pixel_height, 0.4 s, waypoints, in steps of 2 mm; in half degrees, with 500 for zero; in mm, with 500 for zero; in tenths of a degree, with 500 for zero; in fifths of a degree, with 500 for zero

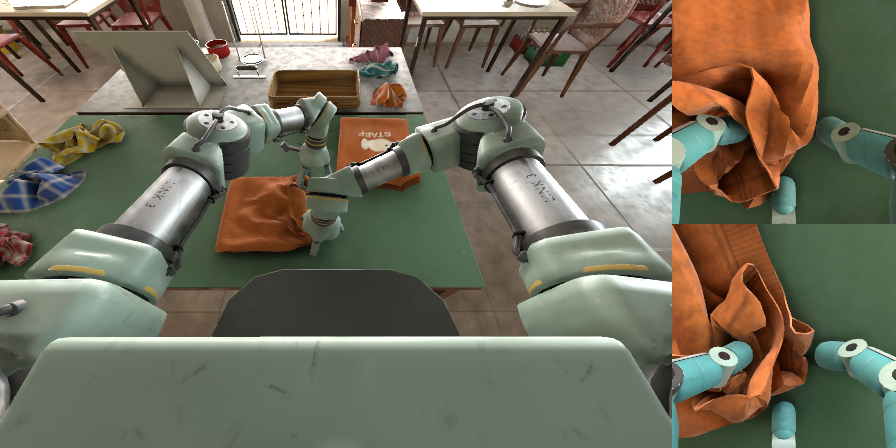R -49 566 303, -14 98 14, 70 20 -68, 50, tips 0 -33 147, 28 16 147, -29 16 147. L -81 566 516, -15 99 -7, -34 1 94, 51, tips 0 34 147, 31 -18 147, -27 -16 146. Base. Head 0 58. Camera 1385, 0 85 53, 100 0 0

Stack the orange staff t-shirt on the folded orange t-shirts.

R318237408500500500453t500521493i475485488m525485488 L311181409500500500463t500482494i478513492m521512491 B500500500 E499499
